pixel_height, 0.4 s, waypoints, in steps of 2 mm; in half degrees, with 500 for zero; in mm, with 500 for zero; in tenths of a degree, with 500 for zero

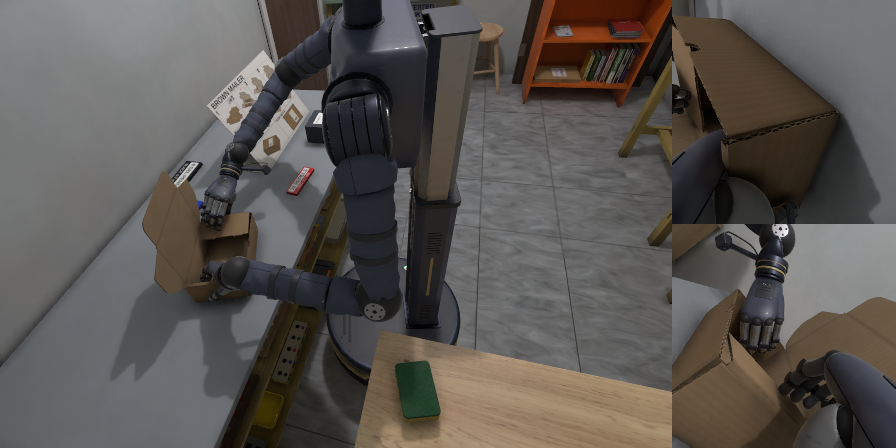R -432 754 740, -33 82 -48, 2 -50 -87, 62, tips 15 8 124, 21 85 126, 4 86 125, -12 86 122, -27 88 109. L -424 800 514, -69 69 -23, 9 -23 -97, 5, tips 13 -39 122, 20 -60 124, 4 -58 124, -12 -56 120, -27 -60 109. Base. Camera 1583, -9 73 68, 99 12 0

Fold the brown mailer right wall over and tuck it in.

R220223411514500513492t500505500i500502499m500495500r500495500l500496500 L213295388500501502496t502481492i500508497m500505498r500500500l500500500 B500500500
